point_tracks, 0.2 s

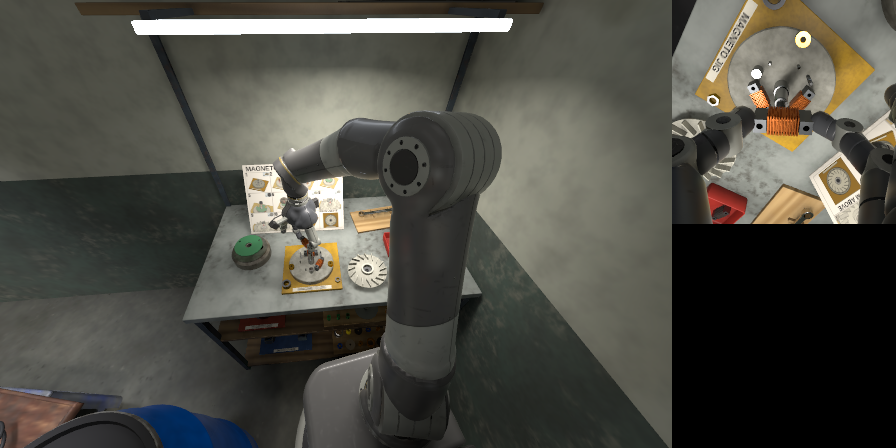R -107 56 769, 0 71 71, -63 -54 55, 48, tips 0 -38 176, 30 95 177, 0 34 178, -30 96 176. Camera 751, 0 -71 -70
0: (299.7, 213.7, 0.684)
1: (309.5, 245.4, 0.750)
2: (298.4, 233.7, 0.788)
3: (0.000, -0.038, 0.176)
4: (0.030, 0.095, 0.177)
5: (0.000, 0.034, 0.178)
6: (-0.030, 0.096, 0.176)

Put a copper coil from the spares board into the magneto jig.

0: (294.1, 224.2, 0.694)
1: (302.4, 253.5, 0.764)
2: (294.8, 243.6, 0.795)
3: (0.000, -0.024, 0.173)
4: (0.030, 0.095, 0.176)
5: (0.000, 0.016, 0.172)
